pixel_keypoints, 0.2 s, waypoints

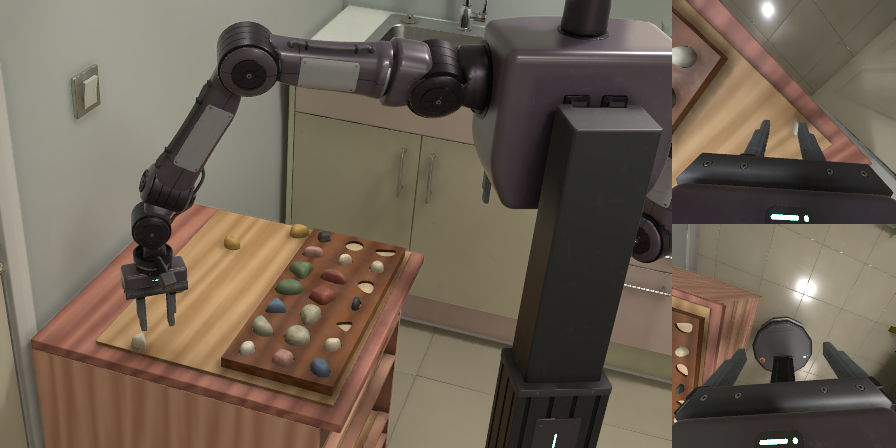R 378 -58 1975, -5 86 51, 99 -1 11, 110. L -330 178 1713, -5 86 51, -93 15 -33, 40. Base. Camera 1915, 5 -86 -51

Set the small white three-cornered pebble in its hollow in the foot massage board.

R684382500 L298560505287644505319636504 B500500500
